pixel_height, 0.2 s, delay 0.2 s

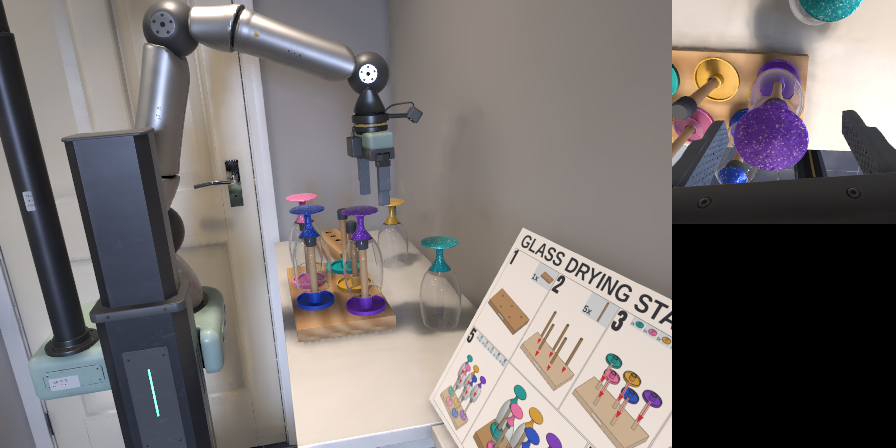R 58 214 919, 0 100 0, 28 0 -96, 92. Base. Camera 489, -2 28 96, 100 8 0

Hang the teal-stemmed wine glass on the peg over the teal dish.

R416208242500500500500 B500500500
